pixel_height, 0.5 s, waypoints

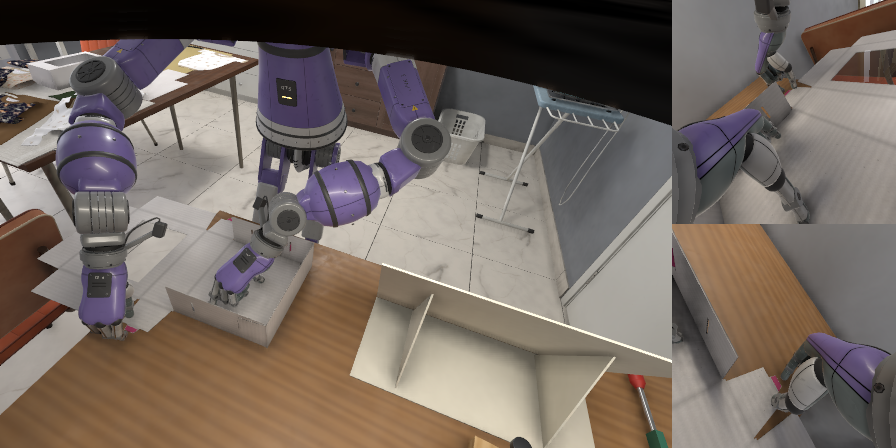R -339 589 348, -11 98 14, 13 16 -98, 13, tips 15 27 125, 15 67 125, 6 43 74, -10 40 66. L -154 596 433, -9 99 7, 70 1 71, 74, tips 15 15 121, 15 -105 124, 6 -43 74, -10 -40 66. Base. Camera 607, 6 66 75, 100 -10 0

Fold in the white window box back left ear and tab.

R126322015499500500501t500500500i500501500m500500500r500500500 L237296000500500499485t501494502i500499500m500500499r500500500 B500500500
